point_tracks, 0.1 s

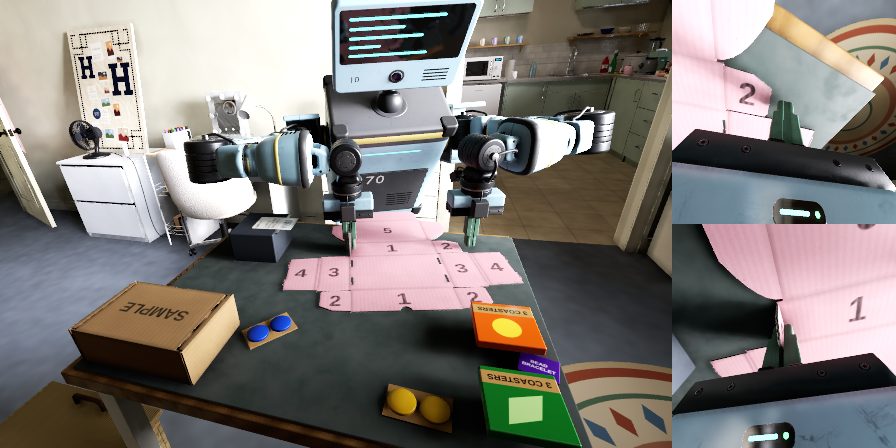R 33 46 801, 6 91 42, 100 -4 -6, 2. L 314 38 787, 6 90 43, 100 -4 -6, 0. Base. Camera 419, -6 -90 -43
0: (346.5, 195.1, 0.750)
1: (344.3, 242.5, 0.801)
2: (353.6, 242.2, 0.800)
10: (474.6, 191.1, 0.736)
11: (472.9, 239.1, 0.786)
12: (464.2, 239.5, 0.787)
base: (0.000, 0.000, 0.000)

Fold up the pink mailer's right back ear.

0: (346.5, 194.9, 0.750)
1: (344.8, 242.4, 0.801)
2: (353.2, 242.0, 0.800)
10: (470.4, 195.5, 0.741)
11: (468.9, 243.0, 0.791)
12: (460.3, 243.3, 0.792)
